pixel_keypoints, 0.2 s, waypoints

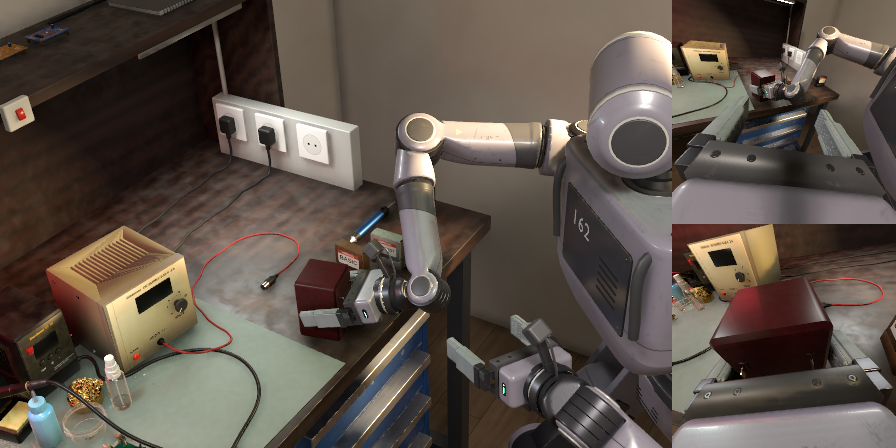R -30 135 1519, -88 11 46, 33 -55 77, 94. L 208 158 1178, -43 -34 84, 90 -26 35, 94. Camera 1001, -8 -83 -55

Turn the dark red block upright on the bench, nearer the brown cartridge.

R543605500474634507490590493
